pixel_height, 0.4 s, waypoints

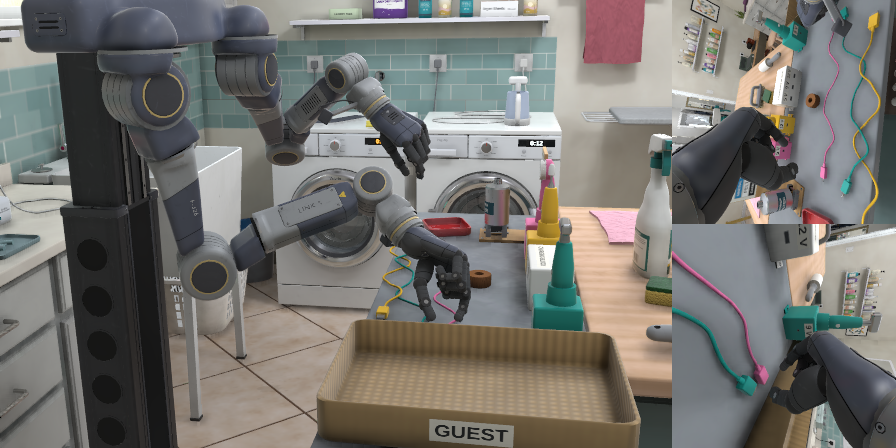R 160 471 1162, -4 75 -66, 100 1 -5, 15, tips 15 26 124, 15 68 126, 6 43 74, -9 40 66, -21 39 60. L 145 329 1562, 34 91 24, -59 0 81, 15, tips 15 -26 124, 15 -68 125, 6 -44 75, -10 -40 66, -21 -39 59. Base. Camera 517, -1 27 96, 100 2 0

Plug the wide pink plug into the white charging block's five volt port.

R443332012501499500501t501499500i500500500m499500500r500501500l500500500 L411171188500500500501t500500500i500500500m500500500r500500500l500500500
